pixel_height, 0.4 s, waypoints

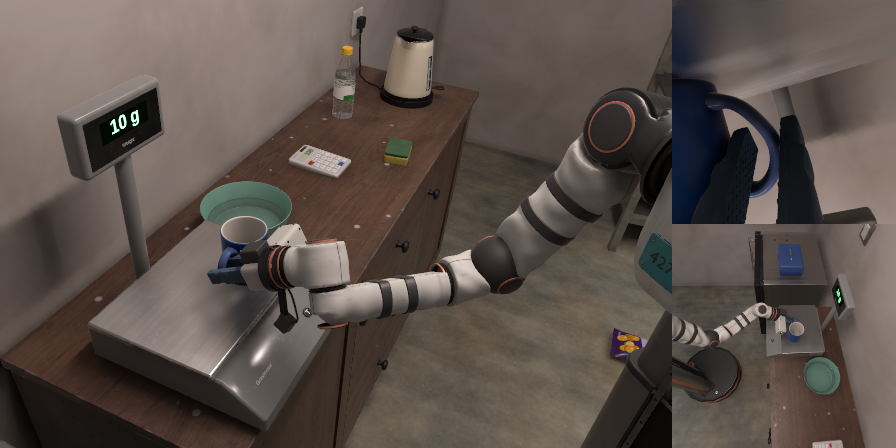R -150 620 692, -80 47 36, -41 0 -91, 23. Camera 780, 4 59 81, 100 -6 0

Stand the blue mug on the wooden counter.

R217273160500500500477
